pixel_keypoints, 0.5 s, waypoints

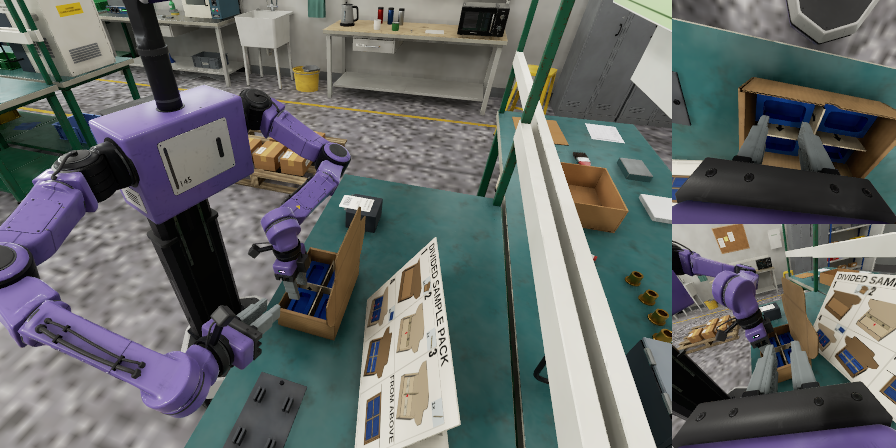R -133 169 687, 49 -33 81, 86 31 -40, 22. L -102 170 938, 12 79 59, 30 -60 74, 42. Base. Camera 820, 0 -77 -63

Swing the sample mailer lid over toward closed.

R386682500 L449518455464559460455584458 B500500500
